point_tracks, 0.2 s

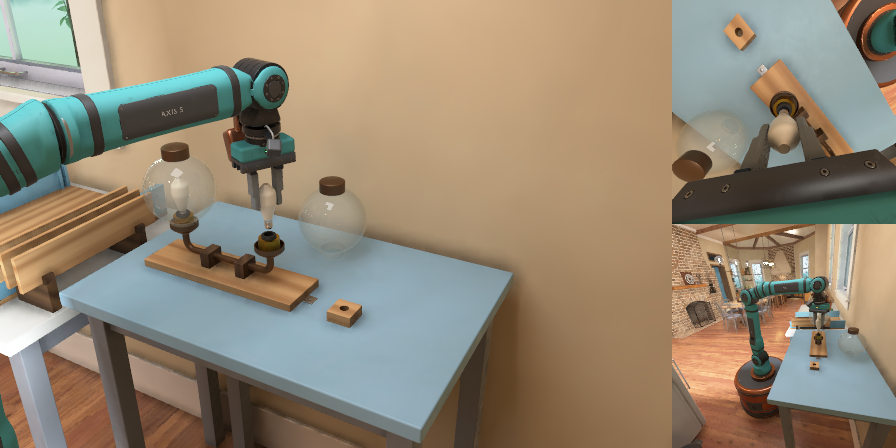R -133 -44 1217, 1 90 44, -84 25 -49, 36. Base. Camera 698, -1 -90 -44
0: (261.7, 140.2, 1.164)
1: (278.2, 196.5, 1.231)
2: (252.5, 203.3, 1.204)
base: (0.000, 0.000, 0.000)

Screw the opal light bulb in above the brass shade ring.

0: (261.8, 141.8, 1.166)
1: (277.8, 198.1, 1.232)
2: (253.2, 204.6, 1.206)
